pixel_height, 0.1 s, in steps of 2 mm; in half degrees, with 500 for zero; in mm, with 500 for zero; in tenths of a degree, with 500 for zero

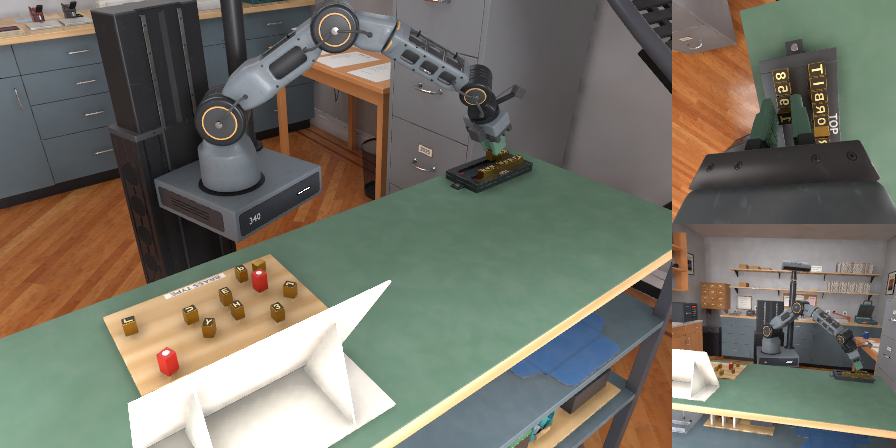R 380 518 1231, 40 87 29, 59 0 -81, 19. Base. Camera 1442, -1 51 86, 100 2 0

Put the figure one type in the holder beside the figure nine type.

R493147457500500500481 B500500500
